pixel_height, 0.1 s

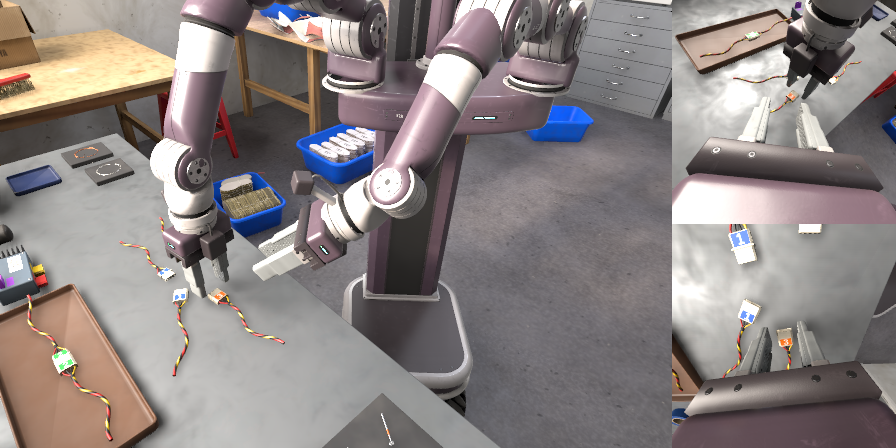R -212 512 533, 1 100 0, 61 0 79, 38. L -101 427 491, -82 57 2, 3 1 100, 38. Camera 542, 0 59 81, 100 -1 0

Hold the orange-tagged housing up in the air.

R210285017500500500500 L266259115
